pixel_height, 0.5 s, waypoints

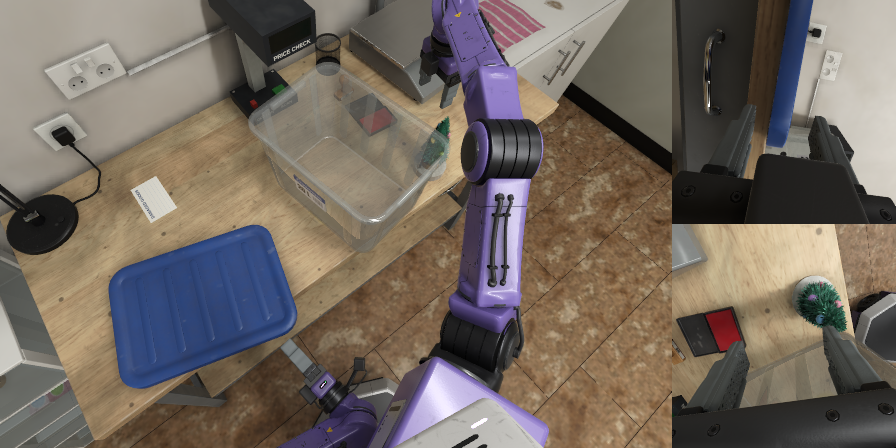R 234 667 676, 6 100 3, 50 0 -87, 72. L -99 893 129, -71 0 71, 0 -100 0, 54. Camera 905, 0 90 44, 100 0 0

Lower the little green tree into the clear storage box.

R444121189496481507488 L290349013500500500500
